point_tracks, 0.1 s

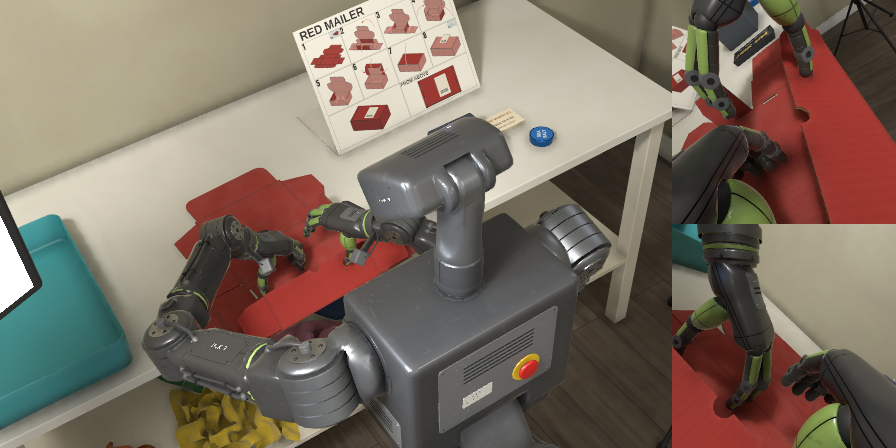R -16 43 1860, -25 51 82, -77 -62 15, 82, tips 14 -2 124, 21 95 125, 4 94 126, -12 95 122, -28 96 107. L -110 108 1880, 8 70 71, -71 54 -45, 80, tips 15 0 124, 21 -94 125, 3 -96 125, -12 -95 122, -28 -95 106. Base. Camera 1391, -9 -71 -69
0: (342.1, 213.1, 1.762)
1: (346.5, 260.1, 1.852)
2: (307.4, 228.6, 1.868)
3: (0.014, -0.002, 0.124)
4: (0.021, 0.095, 0.125)
5: (0.004, 0.094, 0.126)
6: (-0.012, 0.095, 0.122)
7: (-0.028, 0.096, 0.107)
10: (273.6, 235.5, 1.795)
11: (262.5, 290.3, 1.858)
12: (298.9, 262.6, 1.903)
13: (0.015, 0.000, 0.124)
14: (0.021, -0.094, 0.125)
15: (0.003, -0.096, 0.125)
16: (-0.012, -0.095, 0.122)
17: (-0.028, -0.095, 0.106)
base: (0.000, 0.000, 0.000)

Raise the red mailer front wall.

0: (346.4, 213.9, 1.756)
1: (348.7, 259.6, 1.848)
2: (310.3, 233.0, 1.857)
3: (0.014, 0.005, 0.125)
4: (0.022, 0.095, 0.125)
10: (274.2, 240.1, 1.801)
11: (261.9, 295.3, 1.862)
12: (299.4, 267.7, 1.909)
13: (0.014, 0.001, 0.124)
15: (0.005, -0.098, 0.126)
16: (-0.012, -0.096, 0.122)
17: (-0.028, -0.096, 0.107)
